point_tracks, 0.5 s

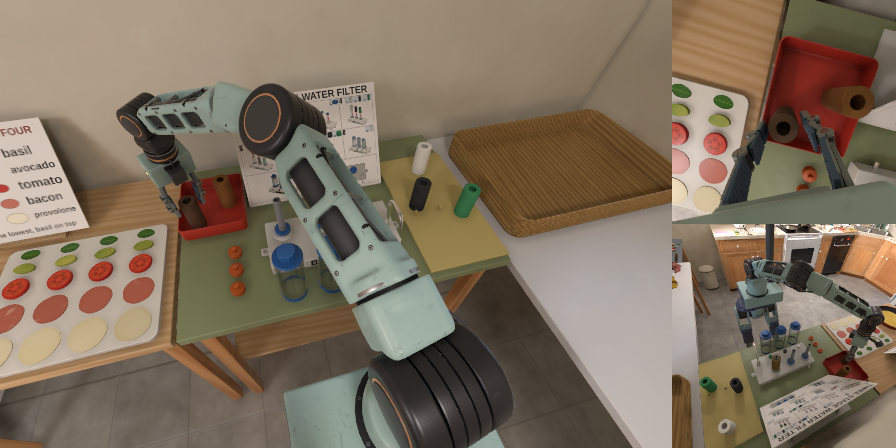R -395 -56 833, -10 54 84, 72 -55 43, 58. Base. Head -15 52. Camera 715, 0 -62 -78
0: (171.6, 171.7, 0.733)
1: (173.2, 209.7, 0.817)
2: (200.2, 194.6, 0.850)
base: (0.000, 0.000, 0.000)
head: (-0.267, 0.900)

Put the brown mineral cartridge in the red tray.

0: (168.7, 147.6, 0.679)
1: (170.5, 191.1, 0.762)
2: (200.9, 176.1, 0.796)
head: (-0.266, 0.899)
